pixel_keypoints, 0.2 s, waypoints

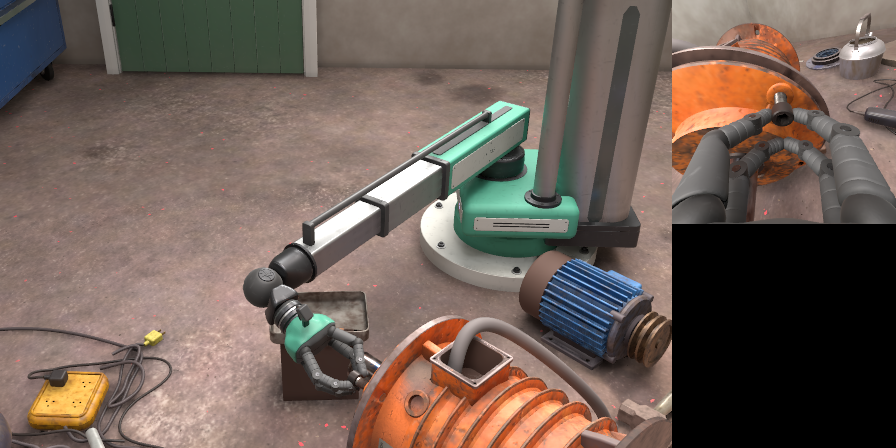R 29 268 1347, 66 62 -43, -75 53 -38, 17, tips 19 -18 146, 18 15 146, -18 5 143, -18 -6 143. Camera 1184, -1 -86 -51

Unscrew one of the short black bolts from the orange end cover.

R470664499519731498510740500t500522489i500466480m500475484r500525484
